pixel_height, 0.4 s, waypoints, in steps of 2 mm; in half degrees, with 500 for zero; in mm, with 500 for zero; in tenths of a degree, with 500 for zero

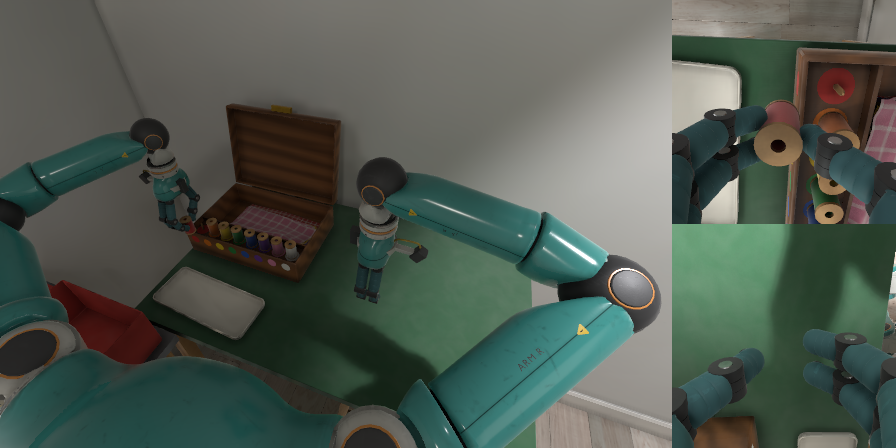R 58 517 391, 0 100 0, -38 0 -93, 24, tips 0 -21 146, 12 20 146, -12 20 147. L -393 561 633, 0 100 0, 38 0 92, 18, tips 0 17 145, 12 -18 146, -12 -18 147. Base. Camera 1479, -2 68 74, 100 3 0

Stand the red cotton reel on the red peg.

R373283481500500500499t500500500i500500500m500500500 L194209457501500500486t500488495i500509497m500510497 B500500500
